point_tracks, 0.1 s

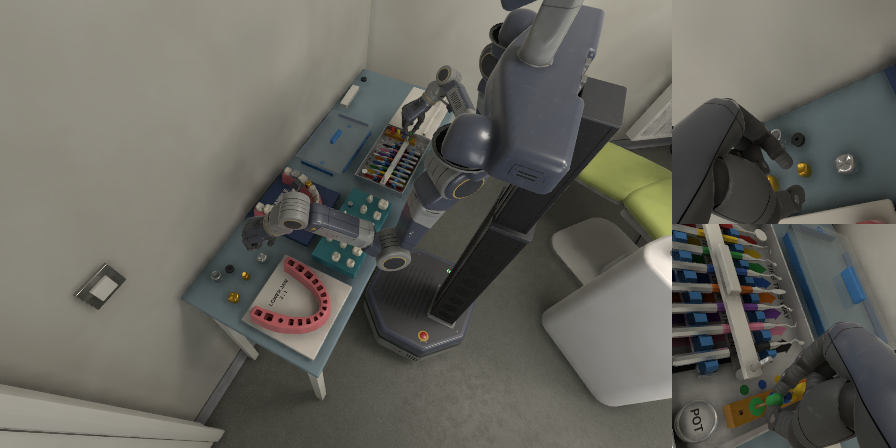R 289 -360 1375, 3 49 87, -96 26 -12, 1, tips 15 35 123, 16 57 125, 7 44 65, -10 42 57, -22 41 52. L -199 49 978, 0 54 84, 97 19 -12, 8, tips 15 -31 124, 15 -63 125, 6 -44 75, -10 -40 66, -21 -39 60. Base. Camera 1025, 0 -54 -84
0: (414.5, 106.5, 1.270)
1: (411.8, 129.8, 1.376)
2: (406.7, 131.1, 1.374)
3: (0.015, 0.035, 0.123)
4: (0.016, 0.057, 0.125)
5: (0.007, 0.044, 0.065)
6: (-0.010, 0.042, 0.057)
7: (-0.022, 0.041, 0.052)
10: (254.9, 216.5, 0.877)
11: (268.0, 241.6, 0.976)
12: (258.4, 239.6, 0.980)
13: (0.015, -0.031, 0.124)
14: (0.015, -0.063, 0.125)
15: (0.006, -0.044, 0.075)
16: (-0.010, -0.040, 0.066)
17: (-0.021, -0.039, 0.060)
base: (0.000, 0.000, 0.000)

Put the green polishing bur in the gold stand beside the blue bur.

0: (414.4, 107.1, 1.272)
1: (411.5, 130.4, 1.378)
2: (406.7, 131.6, 1.375)
3: (0.016, 0.040, 0.122)
4: (0.017, 0.051, 0.123)
5: (0.006, 0.044, 0.065)
6: (-0.011, 0.042, 0.057)
10: (254.9, 216.6, 0.877)
11: (268.1, 241.6, 0.976)
12: (258.4, 239.6, 0.980)
13: (0.015, -0.030, 0.125)
14: (0.015, -0.064, 0.126)
